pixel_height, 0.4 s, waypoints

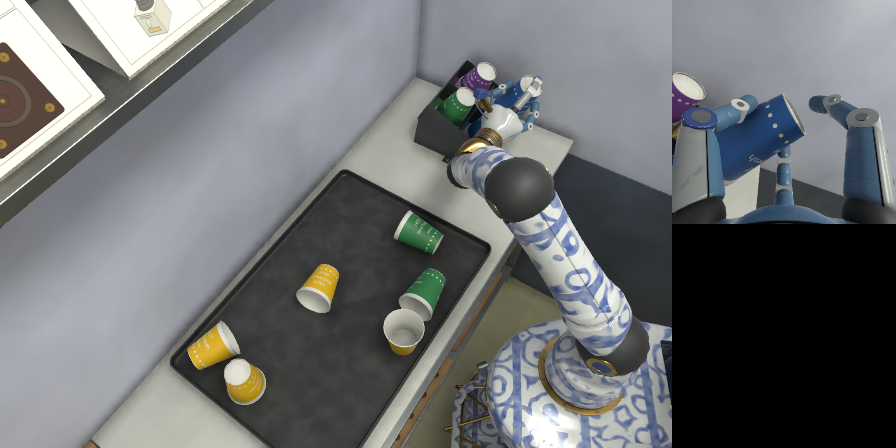R 358 844 899, 62 -11 78, 77 -11 -63, 68, tips 0 -42 147, 35 20 147, -37 21 147. Base. Camera 1111, -6 83 56, 100 7 0

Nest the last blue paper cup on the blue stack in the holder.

R511103220499500498498t500501500i499500500m501499500
